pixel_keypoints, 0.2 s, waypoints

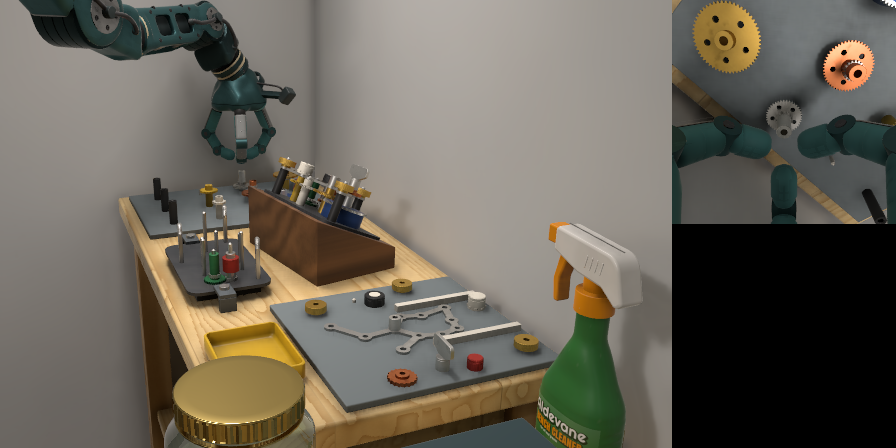R -166 -109 1301, -1 95 32, -77 20 -61, 21, tips 0 -19 136, 17 10 136, -17 10 136. Base. Camera 379, 1 -95 -32

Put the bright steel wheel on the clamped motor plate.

R403318504414419503396423505t500501500i499499500m502499500 B501500501
